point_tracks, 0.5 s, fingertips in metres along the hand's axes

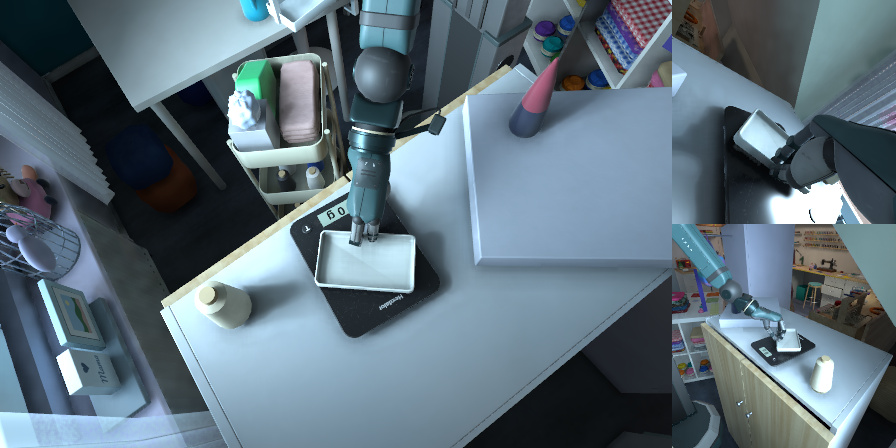R 50 13 641, 1 58 82, -25 79 -56, 0, tips 16 39 124, 23 50 125, 4 54 125. Camera 1760, -12 -38 -92
0: (371.9, 180.9, 0.543)
1: (368.1, 226.5, 0.646)
2: (365.4, 236.7, 0.635)
3 thumb: (0.016, 0.039, 0.124)
4 index: (0.023, 0.050, 0.125)
5 middle: (0.004, 0.054, 0.125)

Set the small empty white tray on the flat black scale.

0: (371.2, 185.1, 0.554)
1: (367.6, 229.1, 0.657)
2: (364.9, 239.2, 0.646)
3 thumb: (0.020, 0.063, 0.114)
4 index: (0.019, 0.034, 0.117)
5 middle: (0.004, 0.047, 0.121)
